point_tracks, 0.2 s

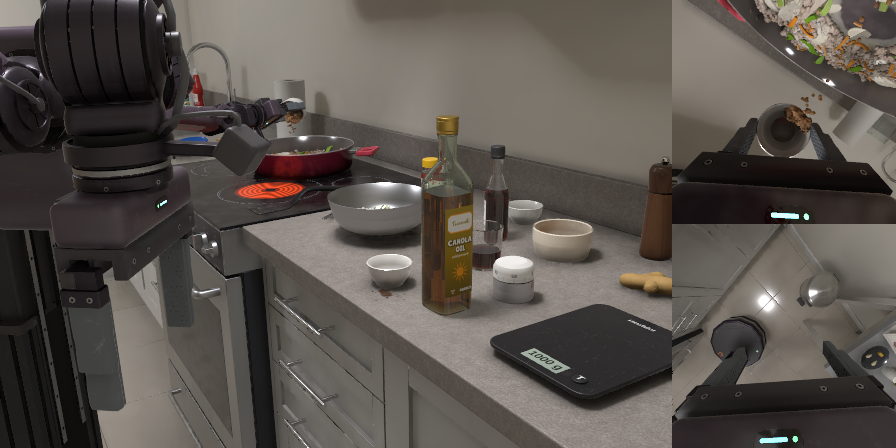R -136 88 478, 4 96 29, -17 29 -94, 110. L -126 -320 1900, 68 -20 70, -65 27 71, 75. Base. Camera 426, -4 -96 -29
0: (124.3, 182.8, 0.443)
1: (181.2, 307.7, 0.539)
2: (101.5, 393.7, 0.417)
10: (258.9, 114.9, 1.816)
11: (281.0, 117.5, 1.934)
12: (301.0, 104.4, 1.867)
base: (0.000, 0.000, 0.000)

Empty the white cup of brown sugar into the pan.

0: (124.2, 182.5, 0.443)
1: (181.2, 307.4, 0.539)
2: (101.5, 393.3, 0.417)
10: (259.3, 121.1, 1.823)
11: (281.0, 111.5, 1.931)
12: (300.5, 109.1, 1.871)
